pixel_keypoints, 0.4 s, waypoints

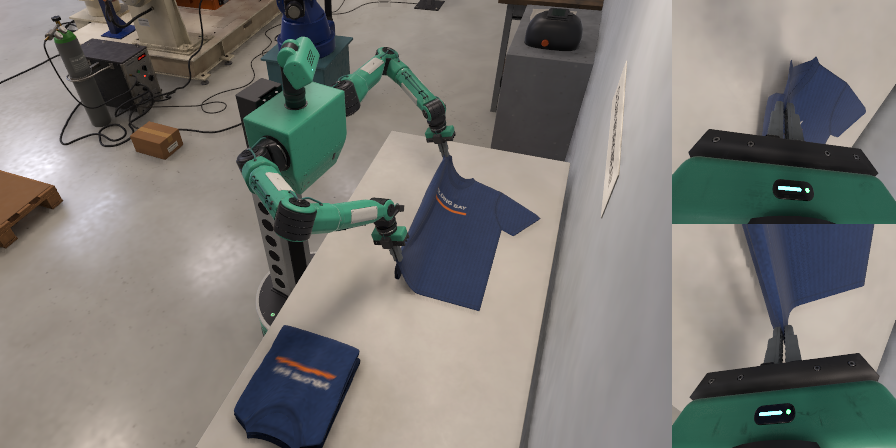R 209 112 1724, 33 76 55, 85 1 -52, 5. L 457 -294 2129, 33 76 56, 85 2 -53, 4. Base. Camera 1429, -7 -72 -69

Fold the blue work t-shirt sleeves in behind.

R545510509551550510560550507 L596360508604397509602396506
